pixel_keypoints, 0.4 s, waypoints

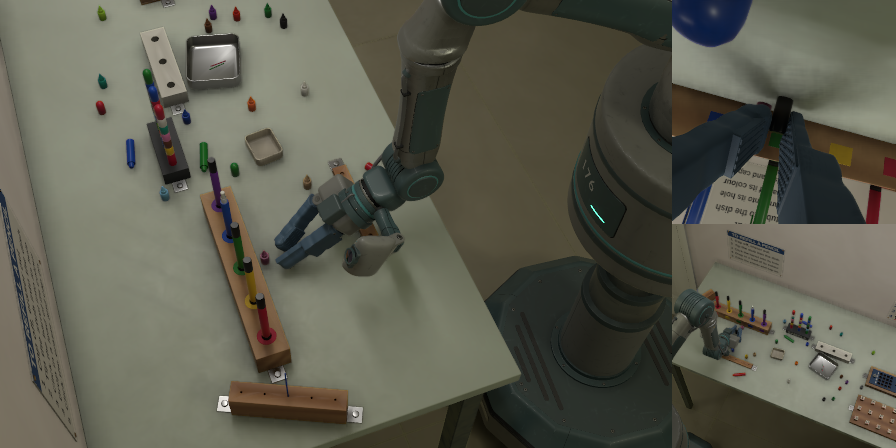R -78 53 1394, -77 55 31, 34 78 -53, 12. Base. Camera 1217, -1 -55 -83

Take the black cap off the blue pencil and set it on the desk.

R508488502448542499452558504 B500499500
